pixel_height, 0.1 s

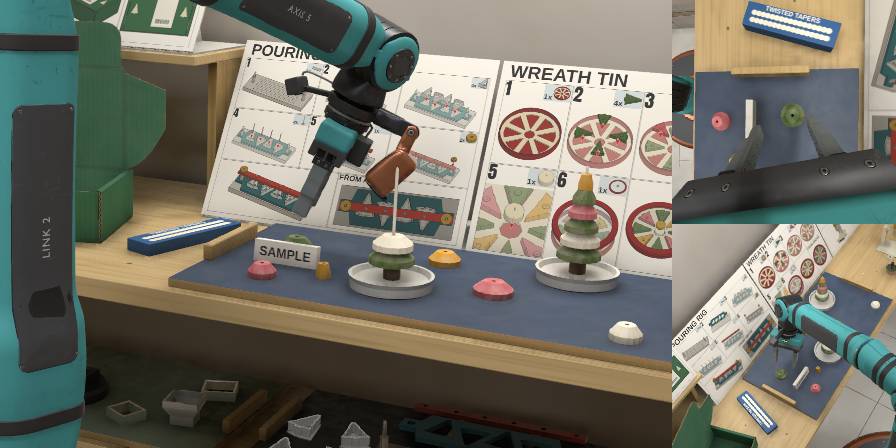R -24 347 1480, -38 92 5, 16 1 99, 60. Camera 432, 1 25 97, 100 -4 0

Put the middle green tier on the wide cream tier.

R297212064501497500500
